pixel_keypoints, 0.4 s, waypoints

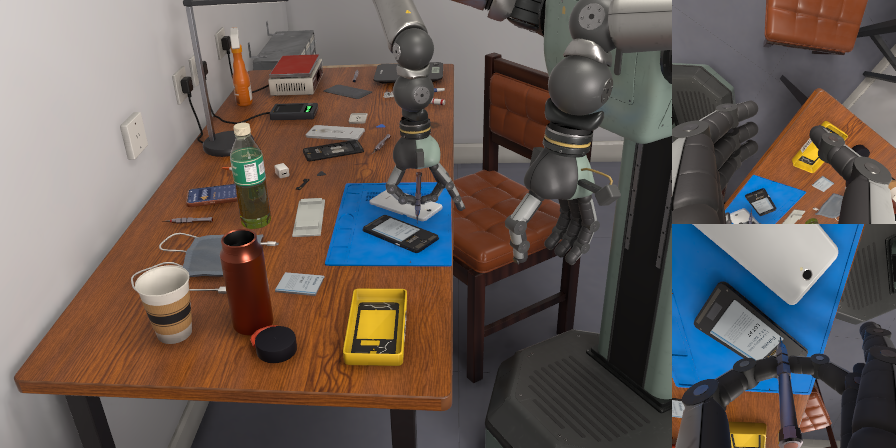R 168 -41 1467, 9 90 43, 99 -10 0, 5, tips 0 -13 129, 23 81 144, 0 10 131, -23 81 144. L 289 34 1012, -8 90 42, -91 10 -40, 52, tips 0 36 145, 23 -34 146, 0 -34 146, -23 -34 146. Base. Camera 770, -8 -87 -49

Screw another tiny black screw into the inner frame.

R574385501579470498583464507t500522482i500501499m500467467r500501500 L722416500682540499726530501t500500500i500500500m500500500r500500500 B500500500
